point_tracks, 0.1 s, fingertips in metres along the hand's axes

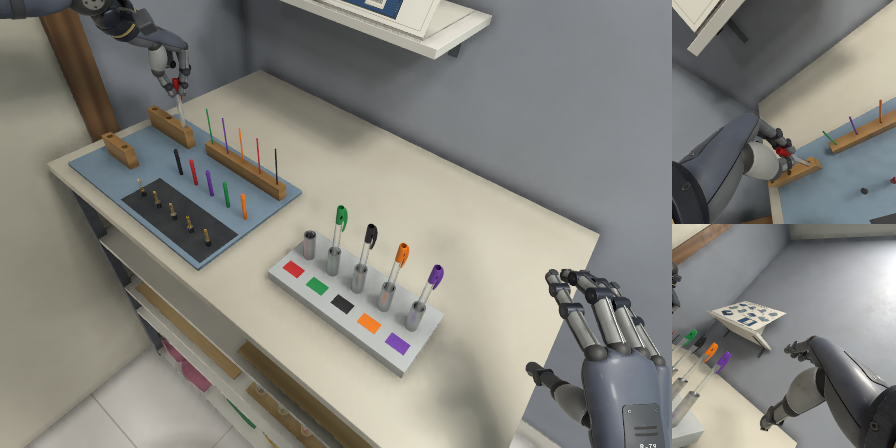R 228 112 432, -10 -37 92, 4 -93 -37, 96, tips 15 -12 123, 21 106 124, 4 106 125, -13 107 122, -28 104 102. L -311 -264 782, -8 68 73, -56 58 -60, 1, tips 15 -37 124, 24 -52 126, 7 -55 126, -9 -40 61, -21 -40 56. Base. Camera 553, 8 -68 -72
0: (634.6, 417.8, 0.321)
1: (534.6, 369.6, 0.453)
2: (560.1, 279.3, 0.411)
3 thumb: (0.015, -0.012, 0.123)
4 index: (0.021, 0.106, 0.124)
5 middle: (0.004, 0.106, 0.125)
6 ring: (-0.013, 0.107, 0.122)
7 little: (-0.028, 0.104, 0.102)
10: (160.2, 23.0, 0.695)
11: (170.6, 89.4, 0.776)
12: (179.2, 85.4, 0.788)
13 thumb: (0.015, -0.037, 0.124)
14 index: (0.024, -0.052, 0.126)
15 middle: (0.007, -0.055, 0.126)
16 ring: (-0.009, -0.040, 0.061)
17 little: (-0.021, -0.040, 0.056)
base: (0.000, 0.000, 0.000)

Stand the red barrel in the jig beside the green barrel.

0: (634.9, 418.2, 0.321)
1: (534.7, 369.9, 0.453)
2: (560.2, 279.6, 0.411)
10: (158.7, 3.4, 0.664)
11: (169.9, 74.5, 0.746)
12: (178.6, 70.8, 0.758)
13 thumb: (0.015, -0.042, 0.123)
14 index: (0.024, -0.050, 0.125)
15 middle: (0.006, -0.052, 0.125)
16 ring: (-0.010, -0.040, 0.062)
17 little: (-0.021, -0.039, 0.056)
